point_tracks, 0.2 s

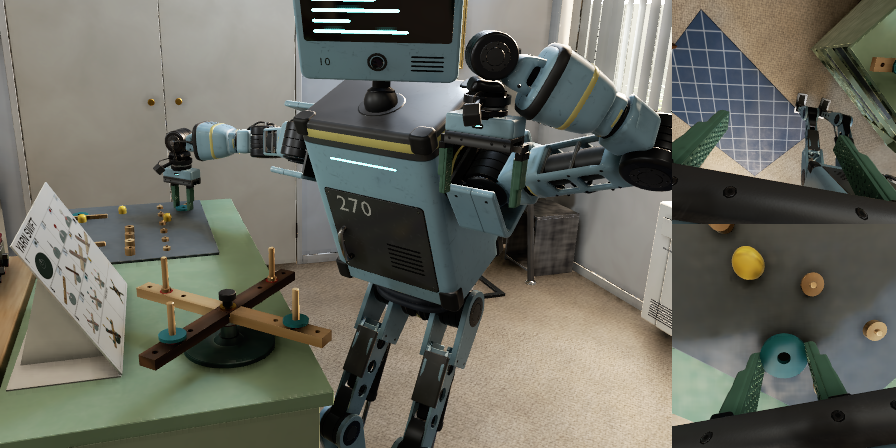R -485 -60 2108, -2 95 32, -89 -16 42, 43. L 223 -50 1038, -2 95 32, -78 -21 59, 110. Base. Camera 643, 1 -95 -31
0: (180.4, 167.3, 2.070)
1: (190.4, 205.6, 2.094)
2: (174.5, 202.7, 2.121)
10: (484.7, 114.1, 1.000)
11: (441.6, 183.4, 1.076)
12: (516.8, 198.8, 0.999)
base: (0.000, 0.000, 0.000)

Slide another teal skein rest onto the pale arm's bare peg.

0: (180.1, 160.9, 2.051)
1: (188.9, 199.4, 2.078)
2: (175.4, 197.0, 2.101)
10: (485.1, 113.9, 1.000)
11: (441.9, 183.2, 1.076)
12: (517.1, 198.6, 0.999)
